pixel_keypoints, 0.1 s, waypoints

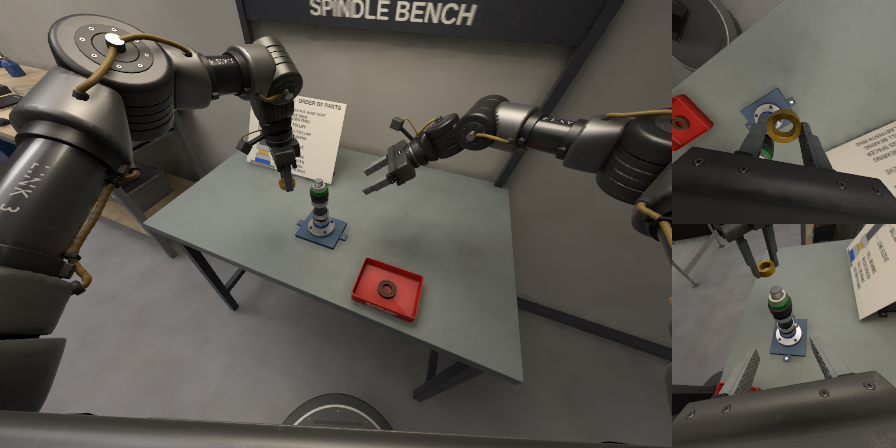R 87 -118 639, -76 36 54, 13 -73 67, 72. L -136 -117 660, 0 67 74, -37 -69 62, 42. Camera 623, 0 -67 -74

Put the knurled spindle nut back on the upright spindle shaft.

R572399502530449501532418502 L457359471456419461470428489
